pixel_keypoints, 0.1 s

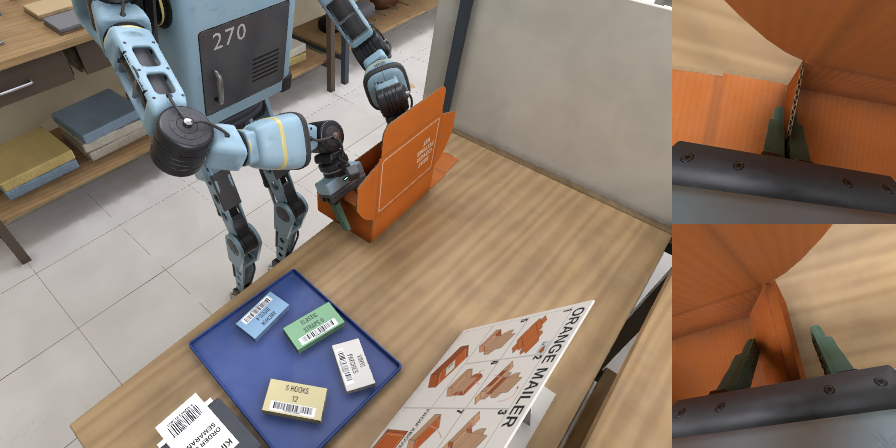R 48 -16 1058, 37 84 41, -70 54 -47, 62. L 216 -133 1193, 36 85 38, -70 52 -49, 2. Base. Camera 1582, 0 -69 -73

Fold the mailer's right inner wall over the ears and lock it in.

R501424498529480495507504497 L564366506576429506579426503 B500500500
